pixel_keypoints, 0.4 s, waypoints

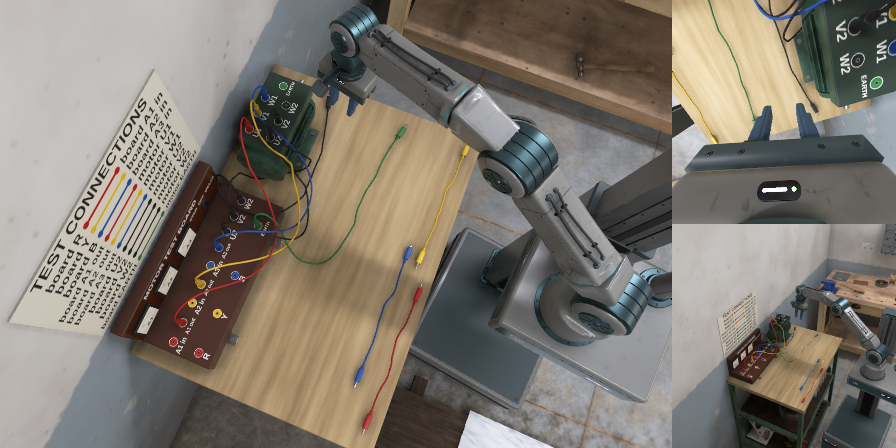R 15 -256 1087, -8 35 93, -81 -57 14, 34. Base. Camera 1171, 2 -27 -96

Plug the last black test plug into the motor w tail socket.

R512290525525321531502313527 B500500500
